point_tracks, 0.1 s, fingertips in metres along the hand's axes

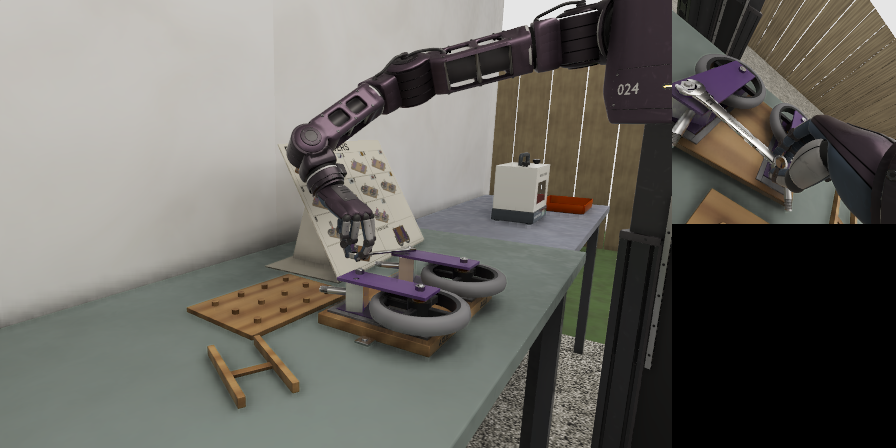R 33 49 783, 2 98 18, 74 11 -66, 13, tips 12 26 104, 20 51 105, 4 51 105, -9 36 47, -18 35 42. Base. Camera 307, 1 -98 -21
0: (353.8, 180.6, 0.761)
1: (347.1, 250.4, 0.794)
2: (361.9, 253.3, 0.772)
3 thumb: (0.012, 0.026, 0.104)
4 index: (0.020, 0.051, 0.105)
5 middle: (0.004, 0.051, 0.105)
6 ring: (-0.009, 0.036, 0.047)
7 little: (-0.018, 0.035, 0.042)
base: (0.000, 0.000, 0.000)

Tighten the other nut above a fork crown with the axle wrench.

0: (346.2, 179.4, 0.776)
1: (342.9, 248.3, 0.806)
2: (350.8, 250.4, 0.790)
3 thumb: (0.014, 0.042, 0.099)
4 index: (0.019, 0.043, 0.103)
5 middle: (0.005, 0.044, 0.102)
